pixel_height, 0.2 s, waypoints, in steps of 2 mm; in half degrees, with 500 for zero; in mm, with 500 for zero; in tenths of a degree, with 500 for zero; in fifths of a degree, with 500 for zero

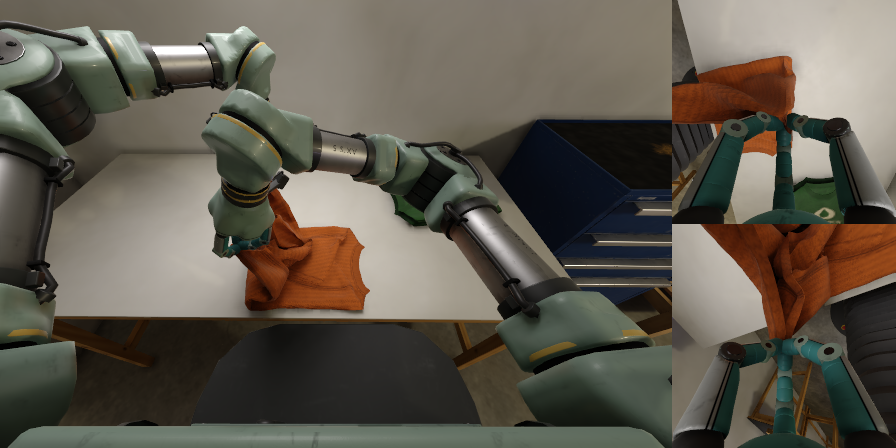R -180 344 254, -37 92 8, 47 26 -85, 0, tips 0 -8 143, 5 1 141, -6 5 143. L -184 343 474, -14 99 0, -50 -7 87, 0, tips 0 10 144, 6 -5 142, -5 -3 142. Base. Head 0 48. Camera 1389, 0 75 67, 100 0 0

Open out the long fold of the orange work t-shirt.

R232242526501500501511t500515491i482491486m521486483 L257170527501500500509t500484490i481512486m519511485 B500500500 E500500
